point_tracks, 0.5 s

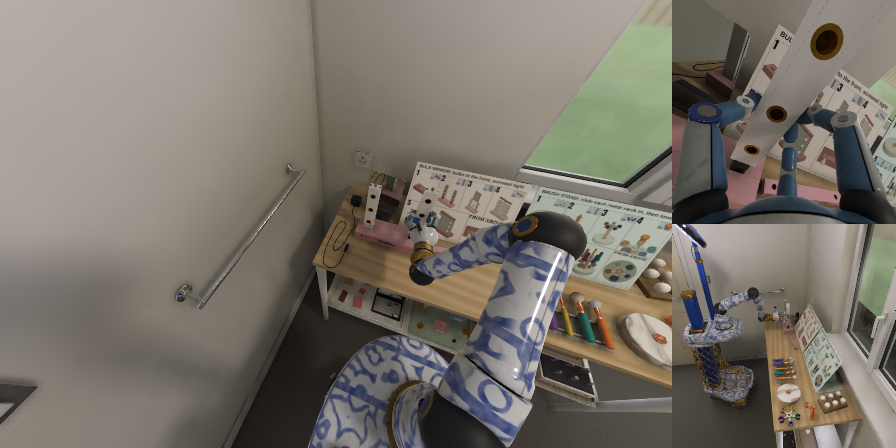R 329 -32 831, 29 -71 64, 96 22 -19, 32, tips 0 -36 146, 9 15 141, -9 15 141. Base. Head 22 50. Camera 810, 0 -64 -77
0: (422.6, 238.8, 0.754)
1: (416.6, 212.9, 0.836)
2: (431.0, 215.9, 0.826)
3: (0.000, -0.036, 0.146)
4: (0.009, 0.015, 0.141)
5: (-0.009, 0.015, 0.141)
base: (0.000, 0.000, 0.000)
head: (0.385, 0.871)

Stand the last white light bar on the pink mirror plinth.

0: (421.5, 240.7, 0.763)
1: (417.7, 215.6, 0.845)
2: (427.8, 217.6, 0.838)
3: (0.000, -0.003, 0.133)
4: (0.004, -0.009, 0.132)
5: (-0.003, -0.007, 0.132)
